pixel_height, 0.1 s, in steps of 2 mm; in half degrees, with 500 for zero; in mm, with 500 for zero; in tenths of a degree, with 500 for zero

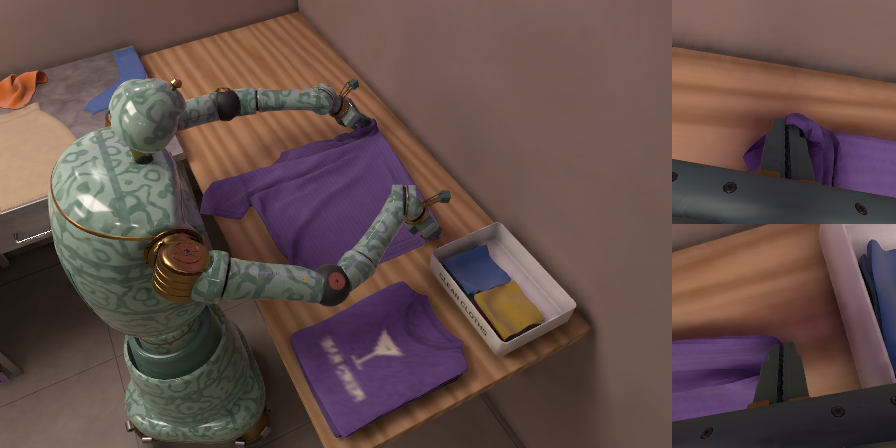R 232 1145 931, 48 84 23, 44 -1 -90, 2. L 70 1141 1394, 70 66 27, 36 0 -93, 2. Base. Camera 1984, -3 77 64, 100 3 0

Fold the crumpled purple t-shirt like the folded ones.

R434230419500500500499 L368121422500499500498 B500500500
